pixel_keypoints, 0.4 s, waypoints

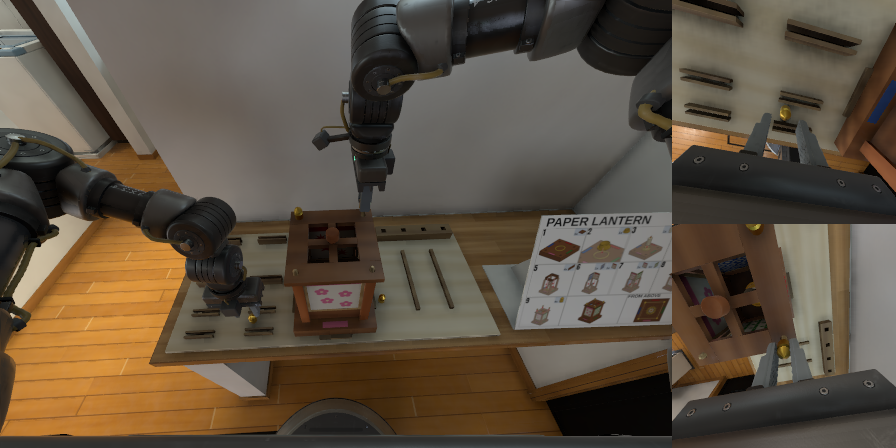R 59 -47 521, 1 67 74, -5 -74 67, 17. L -215 211 602, 0 67 74, 100 -4 3, 36. Base. Head 0 48. Camera 656, -1 -67 -74

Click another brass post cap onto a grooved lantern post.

R532392506527472516526462494 L396593506422629505400630505 B500500500
